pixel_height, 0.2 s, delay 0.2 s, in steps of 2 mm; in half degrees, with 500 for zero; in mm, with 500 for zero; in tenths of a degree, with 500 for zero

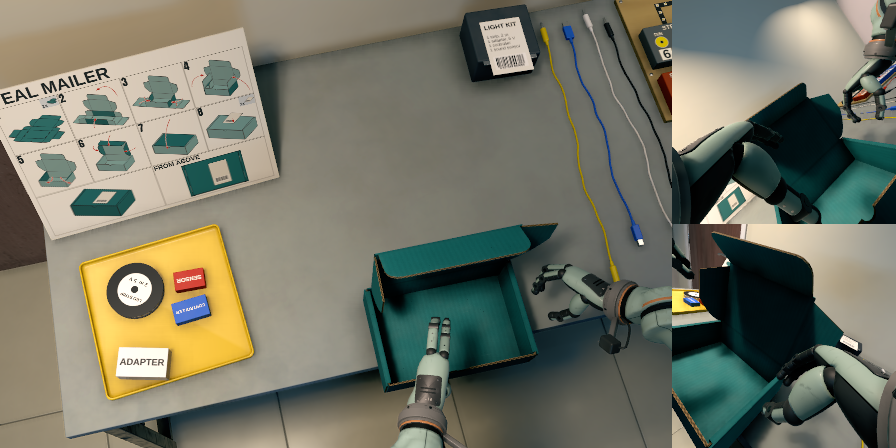R 328 1217 328, -43 89 -13, -43 -8 90, 33, tips 13 17 105, 18 62 105, 4 63 105. L 153 1160 231, 24 83 51, 1 52 -85, 81, tips 12 11 103, 18 -89 104, 3 -89 105. Base. Camera 2143, 0 94 35, 100 0 0

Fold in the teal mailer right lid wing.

R571282468489514527502t500498500i500501500m500499500 L447342472468509494500t500500500i500501501m500500500
